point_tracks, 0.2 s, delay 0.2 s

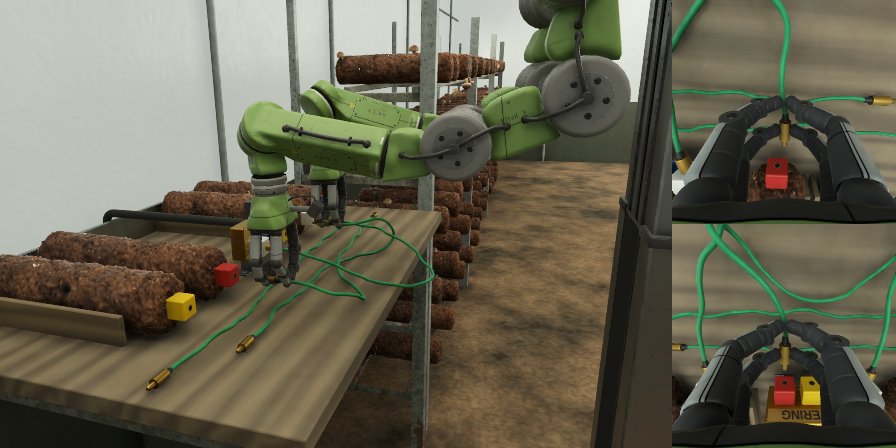R -10 -9 1164, 8 96 26, -29 27 -92, 0, tips 19 -6 147, 18 9 148, -18 12 146, -18 -10 146. L -100 91 921, 6 96 27, -31 27 -91, 0, tips 19 8 147, 18 -9 147, -18 -10 146, -18 13 146. Base. Camera 400, -3 -96 -28
0: (325.9, 164.8, 1.133)
1: (331.7, 217.6, 1.174)
2: (328.9, 220.0, 1.155)
3: (0.019, -0.006, 0.147)
4: (0.018, 0.009, 0.148)
5: (-0.018, 0.012, 0.146)
6: (-0.018, -0.010, 0.146)
10: (271.0, 208.7, 0.889)
11: (275.1, 277.6, 0.911)
12: (279.8, 273.4, 0.930)
13: (0.019, 0.008, 0.147)
14: (0.018, -0.009, 0.147)
15: (-0.018, -0.010, 0.146)
16: (-0.018, 0.013, 0.146)
base: (0.000, 0.000, 0.000)

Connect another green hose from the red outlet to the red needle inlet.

0: (316.6, 170.5, 1.146)
1: (322.2, 222.6, 1.186)
2: (319.3, 225.0, 1.167)
3: (0.018, 0.037, 0.110)
4: (0.018, -0.046, 0.090)
5: (-0.018, -0.042, 0.095)
6: (-0.018, 0.041, 0.095)
10: (260.7, 206.9, 0.903)
11: (265.1, 274.7, 0.926)
12: (270.1, 270.6, 0.944)
13: (0.019, -0.035, 0.111)
14: (0.018, 0.046, 0.089)
15: (-0.018, 0.042, 0.095)
16: (-0.018, -0.041, 0.097)
